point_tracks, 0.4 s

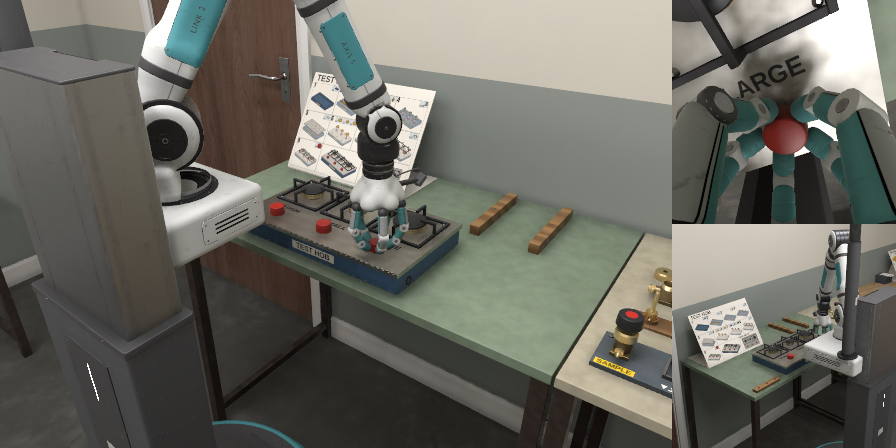R 83 36 1098, 2 88 47, -47 43 -78, 28, tips 0 -21 146, 21 -7 146, 14 18 146, -13 18 146, -21 -6 147. Base. Camera 632, -3 -88 -47
0: (376.8, 186.8, 1.041)
1: (380.9, 235.5, 1.116)
2: (371.2, 246.3, 1.079)
3: (0.000, -0.021, 0.146)
4: (0.021, -0.007, 0.146)
5: (0.014, 0.018, 0.146)
6: (-0.013, 0.018, 0.146)
7: (-0.021, -0.006, 0.147)
base: (0.000, 0.000, 0.000)

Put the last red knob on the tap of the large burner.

0: (376.8, 187.0, 1.041)
1: (381.1, 235.6, 1.117)
2: (371.2, 246.7, 1.078)
3: (0.000, -0.022, 0.146)
4: (0.022, -0.007, 0.147)
5: (0.014, 0.020, 0.146)
6: (-0.014, 0.018, 0.146)
7: (-0.022, -0.007, 0.147)
